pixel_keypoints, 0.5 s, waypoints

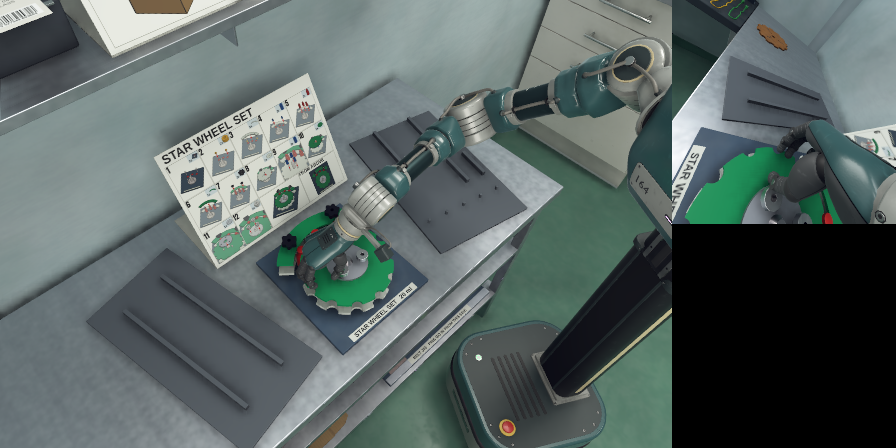R -25 113 1092, -1 59 81, -93 29 -22, 31, tips 20 26 124, 24 72 126, 6 72 125, -10 40 66, -21 40 59. Base. Camera 1812, 1 -59 -80

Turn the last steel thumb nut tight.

R495516512507557512482569511t492495501i500499500m500500500r500500500l500500500 B500500499
